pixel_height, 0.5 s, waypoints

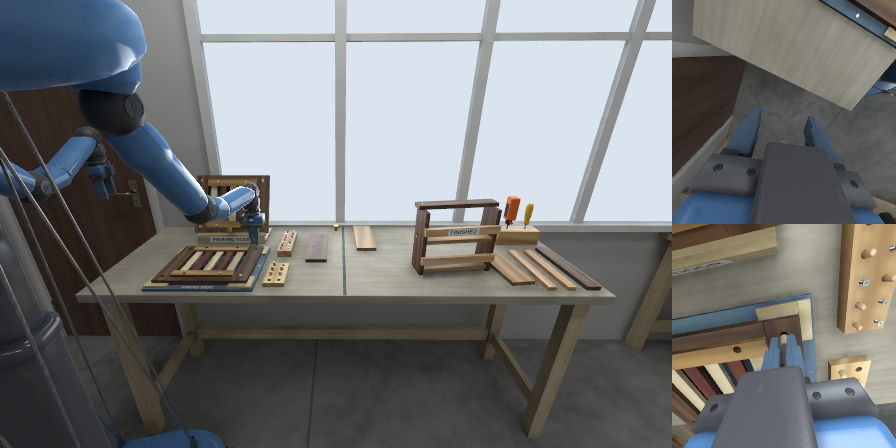R -355 577 1202, 0 100 0, 100 0 0, 10. L -924 357 1187, 0 100 6, 23 6 -97, 63. Base. Camera 648, 0 38 92, 100 0 0

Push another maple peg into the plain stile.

R254243058500500500490 L107193291 B500500500
